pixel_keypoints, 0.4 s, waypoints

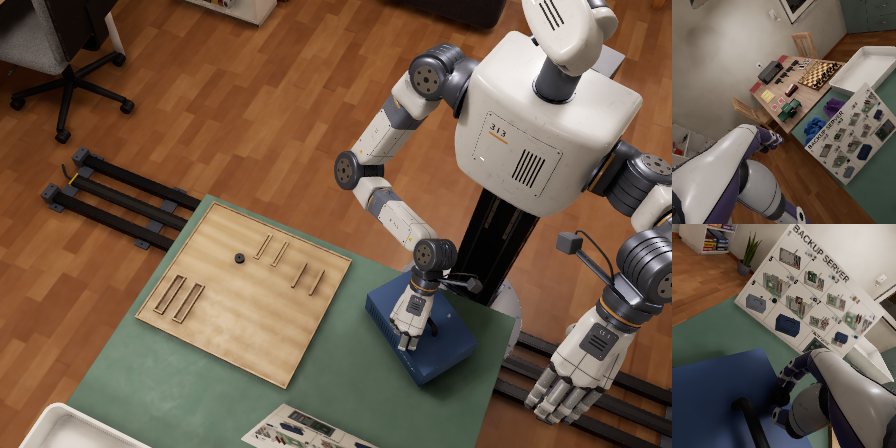R 172 256 1453, -5 55 83, -41 75 -52, 23, tips 16 29 124, 24 66 125, 6 67 125, -10 42 57, -22 40 52. L 315 214 912, -3 51 86, 62 -67 42, 96, tips 15 12 123, 21 -106 124, 4 -106 125, -13 -107 122, -28 -104 102. Base. Camera 1487, 3 -51 -86

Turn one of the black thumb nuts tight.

R578630500567650501578676500t499497500i500501500m500501500r500499504l501499504 L744675500733674500695766500 B500500500
